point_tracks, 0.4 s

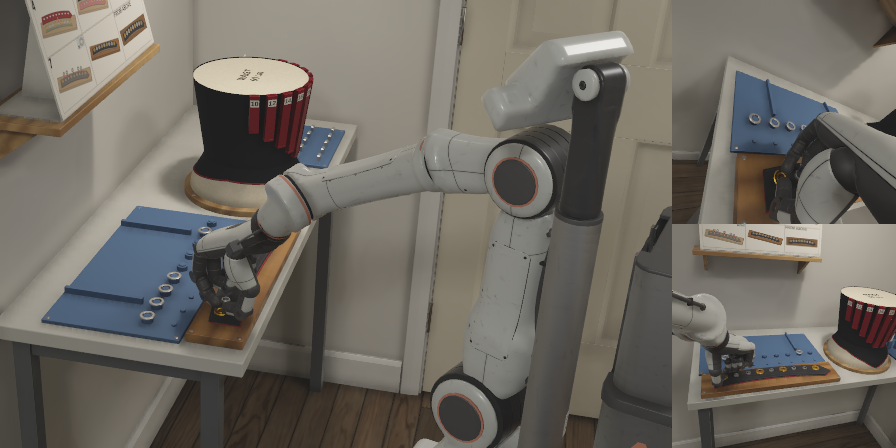R -189 147 1782, -7 89 45, -73 -36 58, 0, tips 24 50 151, 26 80 153, 9 62 100, -14 58 88, -30 57 80. Base. Camera 955, 6 -89 -45
0: (223.6, 248.1, 1.727)
1: (225.7, 313.8, 1.776)
2: (217.7, 308.9, 1.787)
3: (0.024, 0.050, 0.151)
4: (0.026, 0.080, 0.153)
5: (0.009, 0.062, 0.100)
6: (-0.014, 0.058, 0.088)
7: (-0.030, 0.057, 0.080)
base: (0.000, 0.000, 0.000)

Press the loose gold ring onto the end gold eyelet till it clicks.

0: (224.0, 246.4, 1.724)
1: (227.9, 312.7, 1.772)
2: (218.5, 307.2, 1.785)
3: (0.025, 0.047, 0.155)
4: (0.025, 0.085, 0.156)
5: (0.009, 0.062, 0.101)
6: (-0.014, 0.058, 0.090)
7: (-0.029, 0.056, 0.081)
